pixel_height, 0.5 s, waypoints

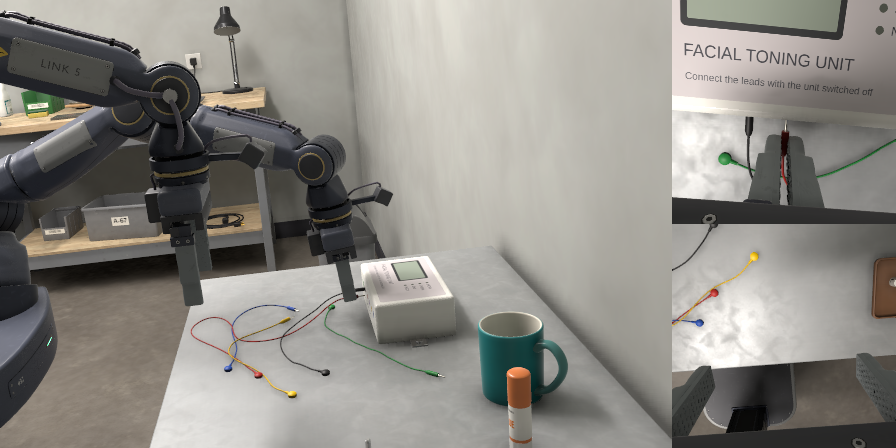R -197 297 865, 0 100 0, 8 0 -100, 110. L -23 445 1150, 11 99 1, 8 0 -100, 5. Camera 491, -3 27 96, 100 10 0

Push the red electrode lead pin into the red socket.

R197276194500500500500 L355290047500500500495
